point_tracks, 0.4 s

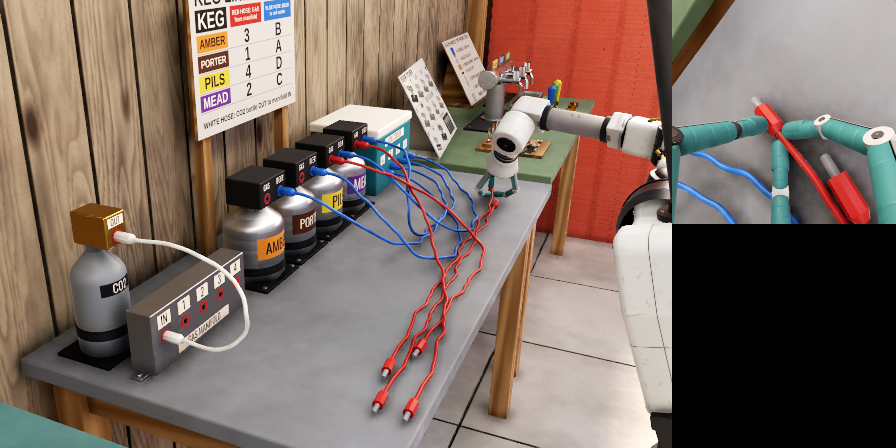R 422 -83 1885, 3 44 90, -4 90 -44, 13, tips 0 -23 200, 8 0 196, -7 0 195. Base. Camera 643, 0 -93 -37
0: (498.6, 169.9, 1.777)
1: (490.4, 187.2, 1.892)
2: (491.0, 197.9, 1.877)
3: (0.000, -0.023, 0.200)
4: (0.008, 0.000, 0.196)
5: (-0.007, 0.000, 0.195)
base: (0.000, 0.000, 0.000)

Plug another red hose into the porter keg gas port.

0: (500.3, 149.4, 1.712)
1: (488.0, 168.1, 1.827)
2: (489.5, 178.8, 1.813)
3: (0.000, -0.022, 0.199)
4: (-0.007, -0.003, 0.190)
5: (0.007, -0.004, 0.189)
